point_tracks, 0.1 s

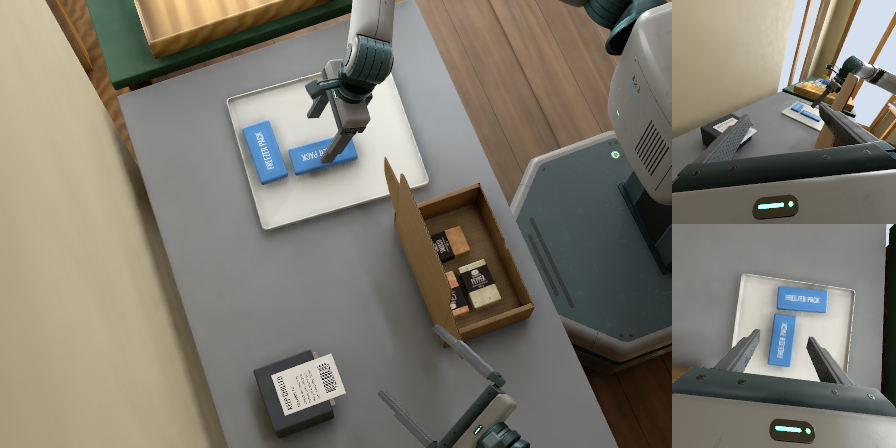R -28 -169 1932, -32 42 85, -27 -90 34, 87. L 126 228 1640, -67 -62 41, 63 -77 -12, 128. Base. Camera 1850, -4 -35 -94
0: (340.8, 101.5, 1.830)
1: (327.7, 159.0, 1.913)
2: (313.0, 110.1, 1.950)
10: (466.5, 414.8, 1.591)
11: (442.1, 329.0, 1.631)
12: (383.8, 397.6, 1.649)
base: (0.000, 0.000, 0.000)

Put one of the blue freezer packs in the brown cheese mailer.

0: (341.0, 104.6, 1.842)
1: (327.8, 160.8, 1.926)
2: (313.6, 113.5, 1.962)
10: (466.5, 414.9, 1.591)
11: (442.1, 329.0, 1.631)
12: (383.8, 397.6, 1.649)
